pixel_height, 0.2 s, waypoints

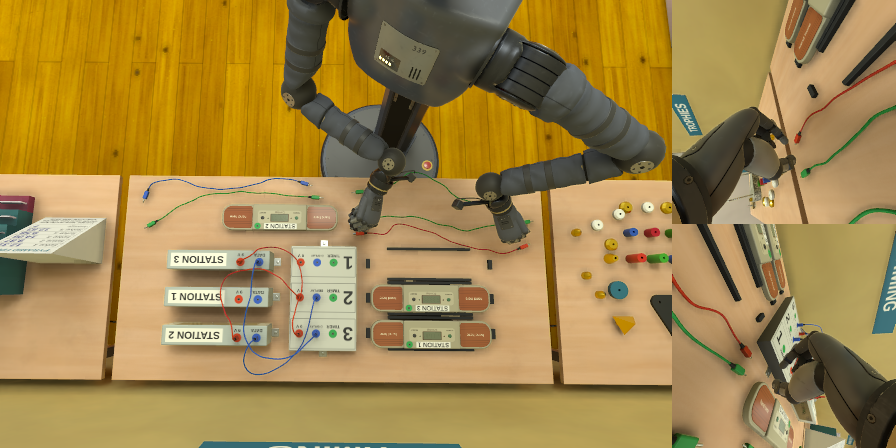R 53 1180 192, -60 79 -14, 11 -10 -99, 10, tips 15 29 124, 15 64 126, 7 44 74, -10 40 66, -21 39 60. L 518 1188 167, 59 81 8, -17 3 99, 9, tips 15 -30 124, 15 -65 125, 7 -44 74, -10 -40 66, -21 -39 60. Base. Camera 1261, 0 99 15, 100 0 0

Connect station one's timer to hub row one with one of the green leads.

R359218065507491511501t500500500i500500500m500500499r500500500l501500500 L523223063504500488499t500500500i500500500m500500500r500500500l500499500 B500500500
